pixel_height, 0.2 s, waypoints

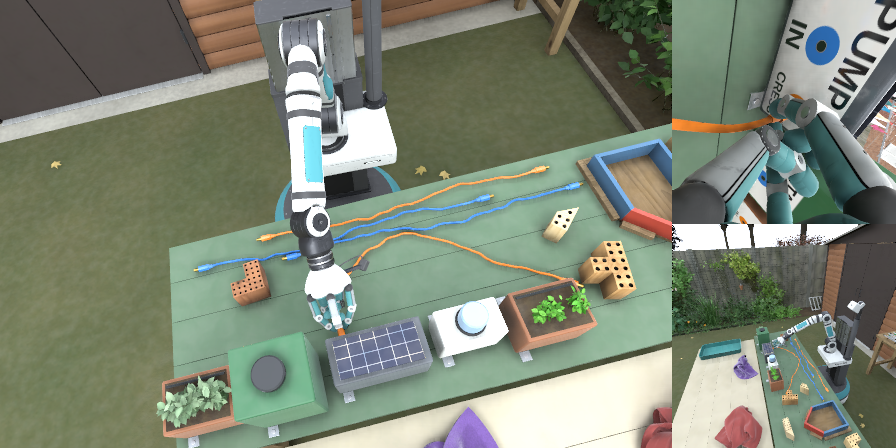R -88 967 254, 20 63 -75, -45 -62 -64, 31, tips 0 30 96, 3 -13 145, 16 22 108, -13 0 145, 16 4 113. Base. Camera 1028, -9 88 47, 100 10 0

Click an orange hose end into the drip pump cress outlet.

R340330065496500499486t500498505i494513496m500501500r516497493l503502494 B500500500
